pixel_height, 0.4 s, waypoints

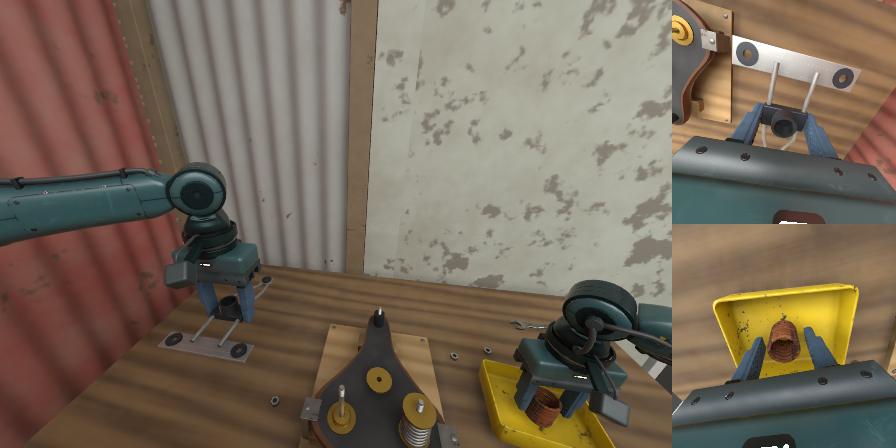R 348 433 240, 1 100 1, -98 0 17, 54. L -176 287 300, 1 100 1, -98 0 18, 56. Base. Camera 469, 0 40 92, 100 0 0

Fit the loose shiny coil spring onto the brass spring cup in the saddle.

R556393089498501500521 L229309183500500500490 B500500500
